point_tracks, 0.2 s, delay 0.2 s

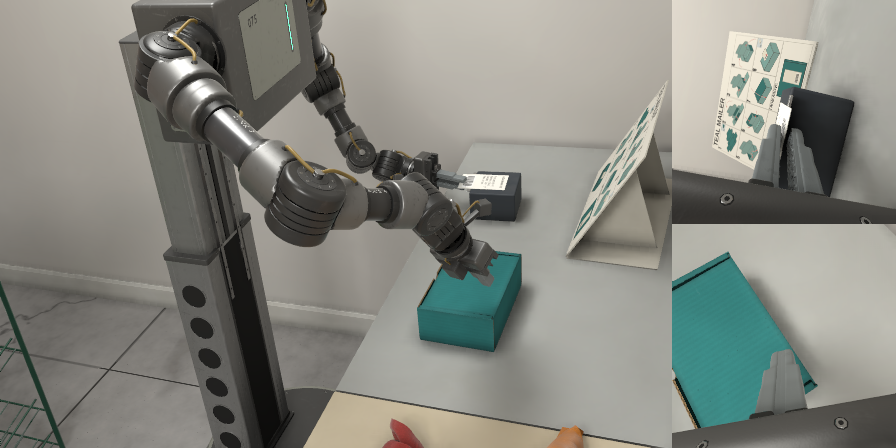R 283 103 1551, 55 52 65, 67 18 -72, 0. L 310 -103 2037, 83 22 -51, 9 86 51, 9. Base. Camera 1031, -12 -86 -49
0: (456.2, 245.5, 1.473)
1: (480.8, 276.4, 1.558)
2: (489.3, 278.8, 1.543)
10: (417.3, 172.5, 2.099)
11: (460.0, 186.8, 2.044)
12: (459.9, 176.5, 2.030)
base: (0.000, 0.000, 0.000)

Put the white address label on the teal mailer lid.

0: (456.1, 245.5, 1.473)
1: (480.6, 276.4, 1.558)
2: (489.3, 278.9, 1.543)
10: (417.3, 171.8, 2.097)
11: (460.0, 184.5, 2.041)
12: (459.9, 177.3, 2.031)
